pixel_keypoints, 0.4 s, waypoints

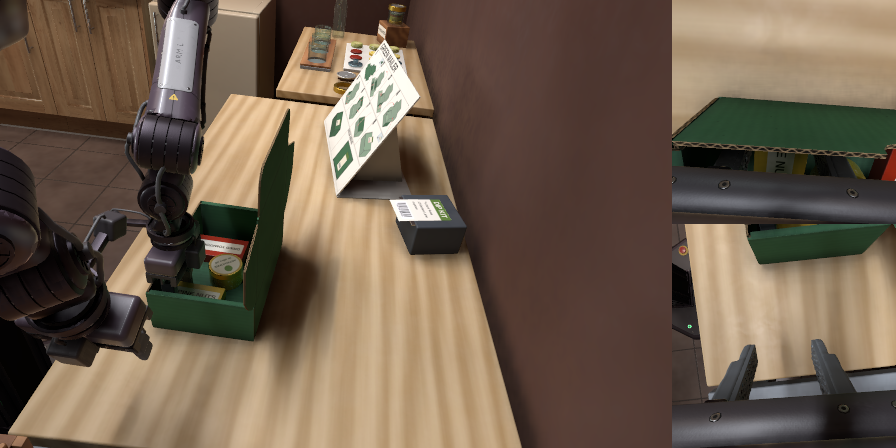R -263 147 551, -6 53 85, 99 14 -1, 51. L -266 117 776, -11 79 60, 10 -60 80, 50. Base. Camera 608, 11 -79 -60

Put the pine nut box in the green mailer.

R243625500255673500312686500 L345523501358584498345624503 B500500500
